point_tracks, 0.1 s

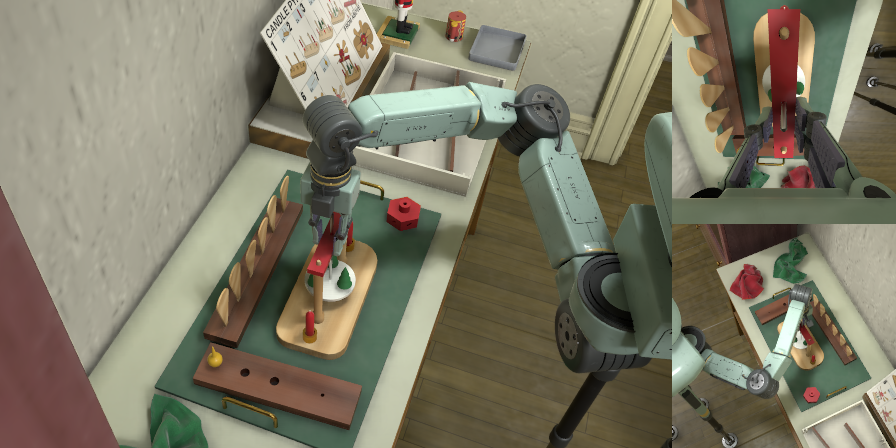R -12 22 1224, -3 67 75, 95 25 -19, 27. Base. Camera 1910, 3 -66 -75
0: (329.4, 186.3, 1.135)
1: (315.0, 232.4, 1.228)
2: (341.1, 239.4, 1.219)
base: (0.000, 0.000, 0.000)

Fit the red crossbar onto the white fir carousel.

0: (329.2, 188.3, 1.139)
1: (322.6, 235.8, 1.230)
2: (333.6, 238.8, 1.226)
